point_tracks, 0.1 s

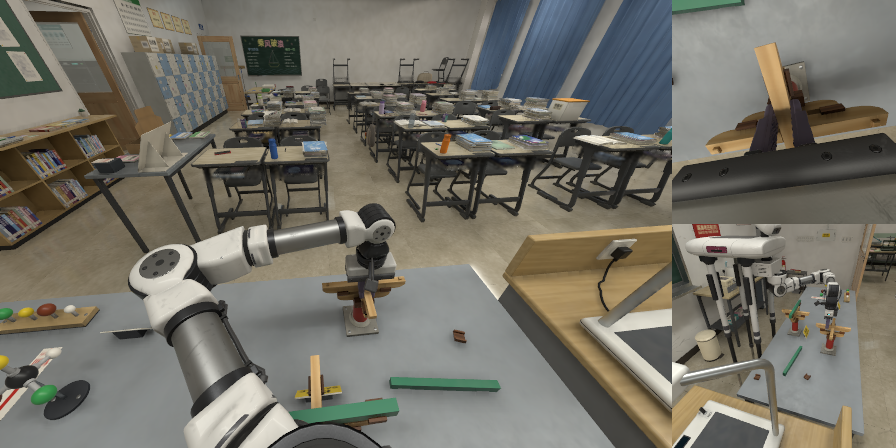R 80 179 586, 1 80 59, -99 7 -8, 17. Base. Camera 682, 0 -81 -59
0: (369.7, 258.7, 0.515)
1: (372.7, 290.6, 0.587)
2: (358.8, 291.9, 0.584)
base: (0.000, 0.000, 0.000)

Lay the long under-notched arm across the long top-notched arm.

0: (369.5, 260.3, 0.517)
1: (369.4, 292.2, 0.590)
2: (361.8, 292.9, 0.588)
